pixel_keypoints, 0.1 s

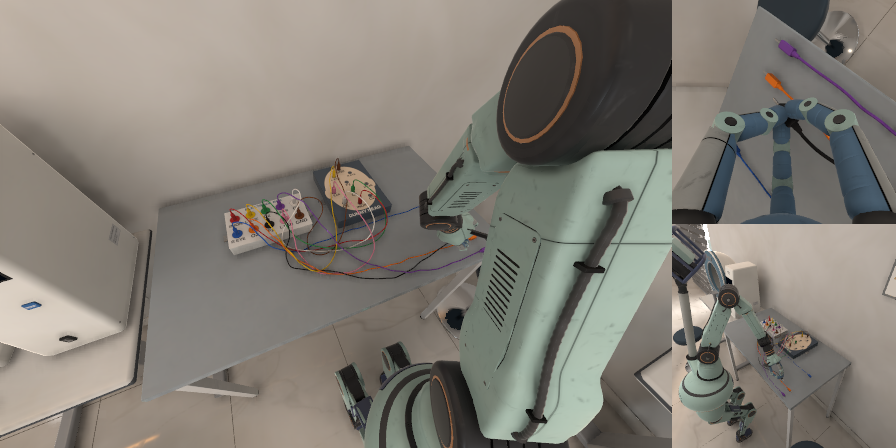R 373 34 681, 62 26 74, -69 63 36, 3, tips 0 -5 144, 10 3 146, -12 4 146. Base. Head -22 52. Camera 629, 0 -62 -79

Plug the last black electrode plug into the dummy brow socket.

R613487495623505503618509497t500509495i480491487m519492489 B500500500
